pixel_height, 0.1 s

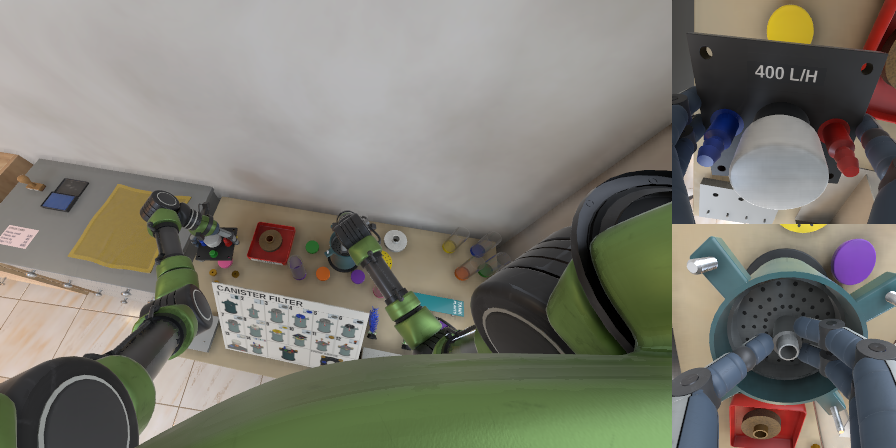R 34 856 368, -2 100 -1, 7 -1 -100, 16, tips 0 -17 145, 12 16 147, -12 17 147. L -407 873 378, 0 100 0, 100 0 -1, 113, tips 0 64 146, 12 -66 147, -12 -66 147. Base. Head -14 63. Camera 984, 0 89 45, 100 0 0

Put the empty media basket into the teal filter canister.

R345240135500500500507t500496500i500504500m500504500 L216240112500500500485t500454499i500535502m500535502 B500500500 E500500
